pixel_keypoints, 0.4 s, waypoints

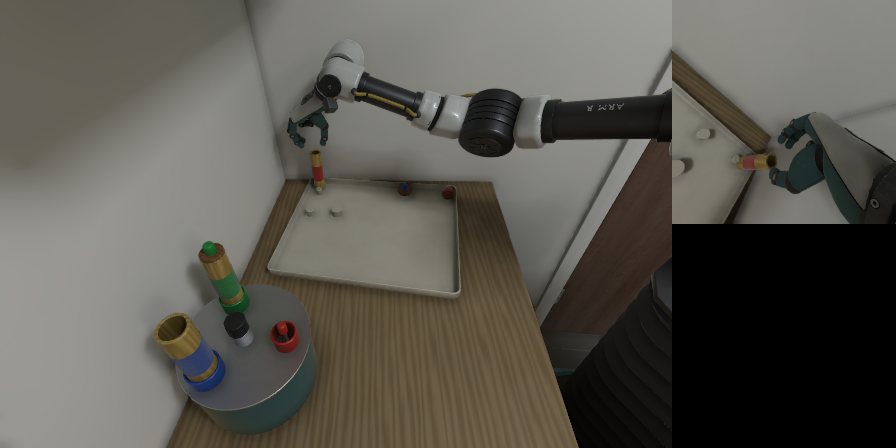R -62 -212 859, 13 56 82, -98 -4 19, 39, tips 15 20 124, 24 74 125, 6 74 125, -10 40 66, -21 40 59. Base. Camera 1325, -9 -74 -67

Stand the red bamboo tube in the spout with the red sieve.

R467323529488380526467380527t500500500i500500500m500500500r500500499l500500500 B500500500
